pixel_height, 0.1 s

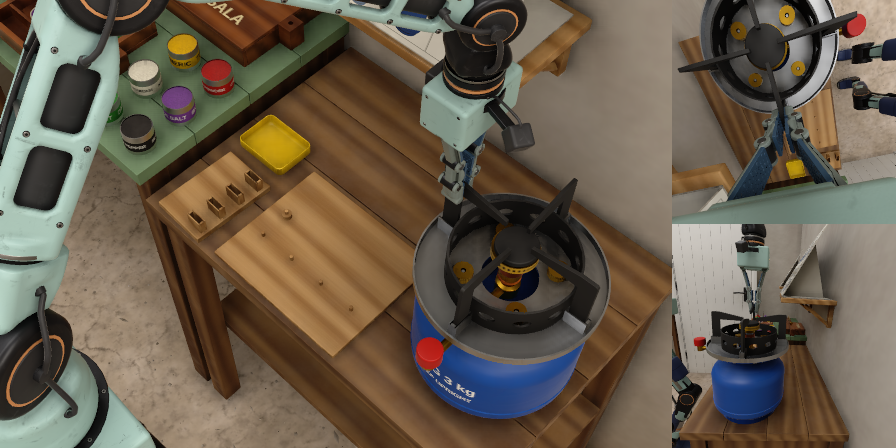R 127 898 676, 0 100 0, -70 0 -72, 4. Camera 1214, -2 82 57, 100 2 0

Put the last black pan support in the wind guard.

R457185312500500500496
